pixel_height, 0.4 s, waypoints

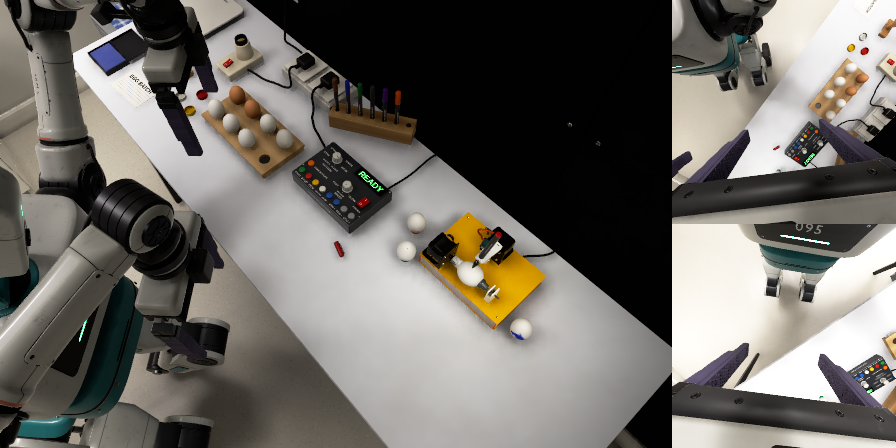R -230 688 260, 0 100 0, 7 0 100, 128. L -262 634 576, 0 100 0, 6 0 100, 128. Camera 979, -5 87 49, 100 6 0

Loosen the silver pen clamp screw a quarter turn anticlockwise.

R262299276526522476460 L201115345
